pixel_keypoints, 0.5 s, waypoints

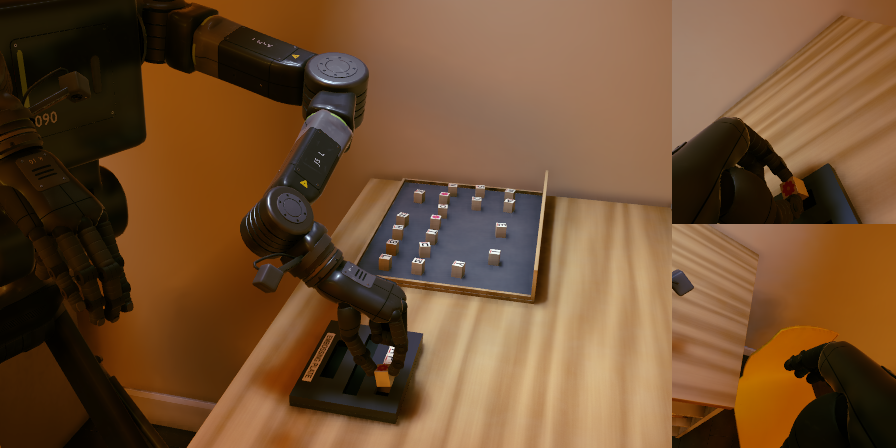R -252 60 787, 0 91 41, 81 24 -54, 96, tips 15 -12 123, 21 106 124, 4 106 125, -13 107 122, -28 104 102. L 58 176 992, 18 92 35, -95 7 31, 5, tips 15 -32 124, 16 -60 125, 7 -45 64, -10 -42 56, -22 -42 51. Base. Camera 619, 0 -91 -41

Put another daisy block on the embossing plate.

R229420500210566500284616500 L528596507535723507550723509t501487496i502513495m500500500r500500500l500500500 B500500500
